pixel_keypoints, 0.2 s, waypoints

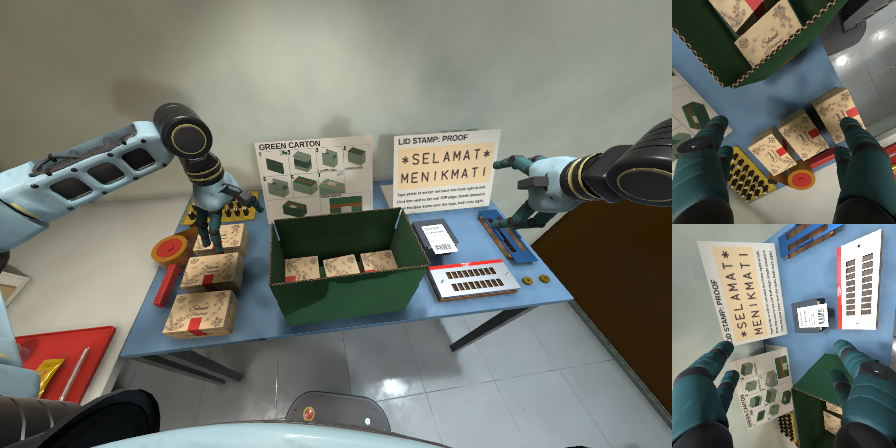R 341 -58 443, 3 2 100, -4 100 -2, 104, tips 18 -60 131, 19 60 131, -19 60 131, -19 -60 131. L -234 0 515, 1 65 76, -47 68 -57, 112, tips 18 66 131, 19 -66 131, -19 -66 131, -19 66 131. Base. Head 6 49. Camera 668, 0 -66 -75

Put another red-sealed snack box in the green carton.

R731437500671411500669500500i500500501m500500501r500500500 L350461571358547558388488558i500501500m500500500r500499500 B500500500 E501500
